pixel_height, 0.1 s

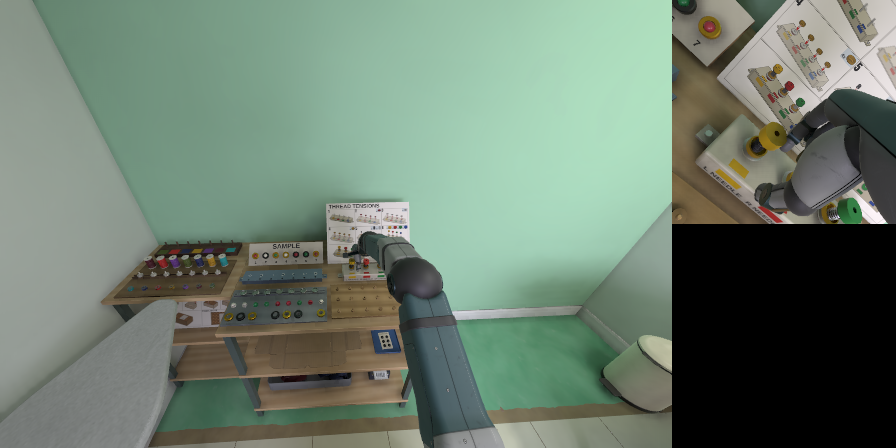R 92 672 751, 0 100 1, -10 -1 100, 25, tips 15 21 124, 14 77 126, 7 43 74. Camera 764, 0 52 85, 100 0 0

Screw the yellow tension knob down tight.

R354265092499499500496t500500500i501491499m500500500
